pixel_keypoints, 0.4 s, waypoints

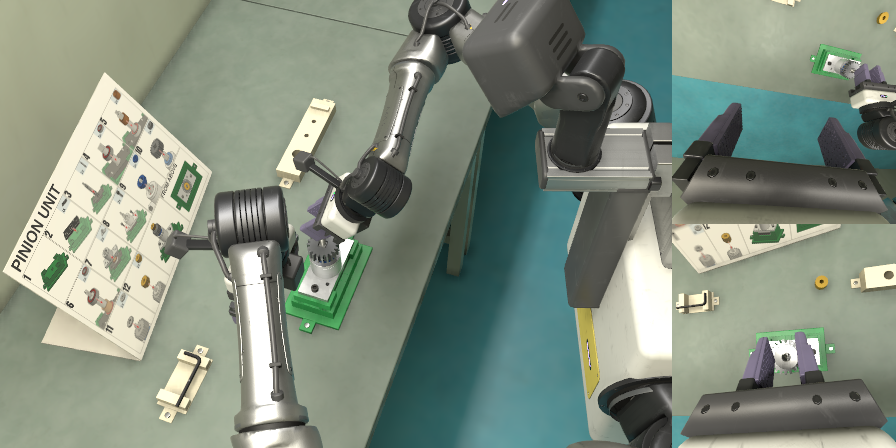R -32 -3 1340, -56 30 77, 29 -80 52, 28. L -86 83 1021, 3 49 87, 34 -82 45, 94. Base. Camera 1285, -6 -56 -83

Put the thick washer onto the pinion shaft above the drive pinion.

R523469499476519500484487498 L422530501 B500501500
